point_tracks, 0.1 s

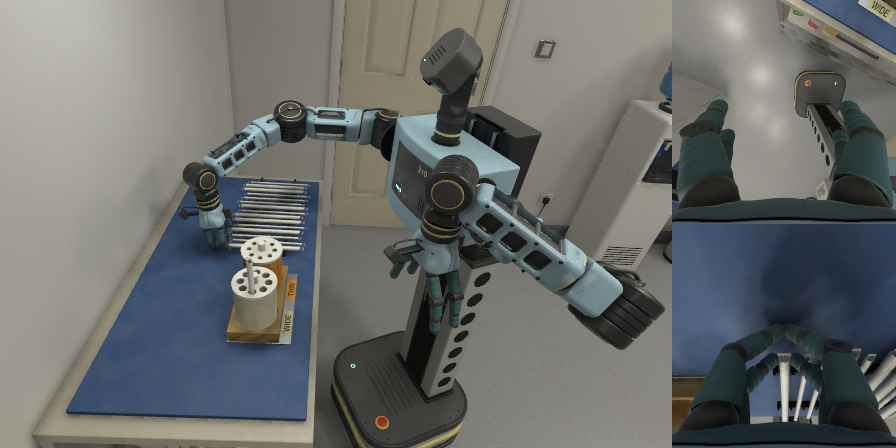R -325 58 1185, 10 81 58, 0 -59 81, 0, tips 18 -6 131, 19 7 131, -19 14 131, -19 -13 131. L 150 122 714, -7 81 58, -39 -56 73, 112, tips 19 66 131, 19 -66 131, -19 -66 131, -19 66 131. Base. Camera 795, 7 -81 -58
0: (210.1, 208.8, 1.115)
1: (220.7, 245.6, 1.177)
2: (222.3, 241.2, 1.193)
3: (0.018, -0.006, 0.131)
4: (0.019, 0.007, 0.131)
5: (-0.019, 0.014, 0.131)
6: (-0.019, -0.013, 0.131)
10: (436.2, 239.0, 0.644)
11: (402.4, 269.2, 0.762)
12: (443.8, 321.8, 0.665)
13: (0.019, 0.066, 0.131)
14: (0.019, -0.066, 0.131)
15: (-0.019, -0.066, 0.131)
16: (-0.019, 0.066, 0.131)
base: (0.000, 0.000, 0.000)

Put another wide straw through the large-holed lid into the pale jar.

0: (208.9, 201.3, 1.098)
1: (219.2, 239.3, 1.159)
2: (220.7, 235.0, 1.175)
3: (0.018, -0.004, 0.130)
4: (0.019, 0.004, 0.130)
5: (-0.019, 0.010, 0.130)
6: (-0.019, -0.009, 0.130)
